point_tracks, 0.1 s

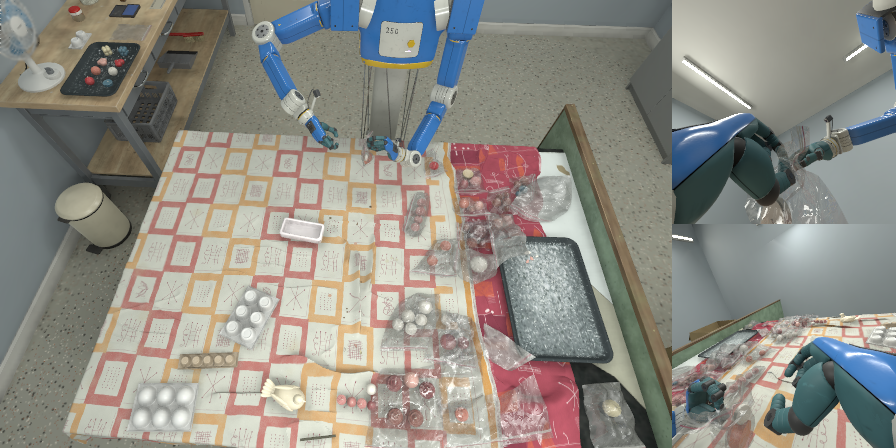R 10 -316 1428, 81 27 52, 4 86 -51, 17, tips 17 24 106, 17 70 107, 6 44 75. L 115 -319 1479, -100 -4 4, 3 23 97, 0, tips 17 -42 105, 20 -54 106, 6 -45 62. Base. Camera 2072, -1 -51 -86
0: (311.3, 127.6, 1.365)
1: (337.5, 136.8, 1.437)
2: (337.9, 144.1, 1.418)
3: (0.017, 0.024, 0.106)
4: (0.017, 0.070, 0.107)
5: (0.006, 0.044, 0.075)
10: (394.5, 143.4, 1.474)
11: (363.9, 143.6, 1.489)
12: (364.2, 141.4, 1.469)
13: (0.017, -0.042, 0.105)
14: (0.020, -0.054, 0.106)
15: (0.006, -0.045, 0.062)
base: (0.000, 0.000, 0.000)

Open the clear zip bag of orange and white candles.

0: (309.2, 128.1, 1.364)
1: (332.8, 139.5, 1.447)
2: (333.2, 146.7, 1.428)
4: (0.017, 0.069, 0.107)
5: (0.006, 0.043, 0.075)
10: (390.6, 145.0, 1.492)
11: (360.5, 146.2, 1.512)
12: (360.4, 144.6, 1.493)
13: (0.019, -0.050, 0.100)
14: (0.021, -0.047, 0.102)
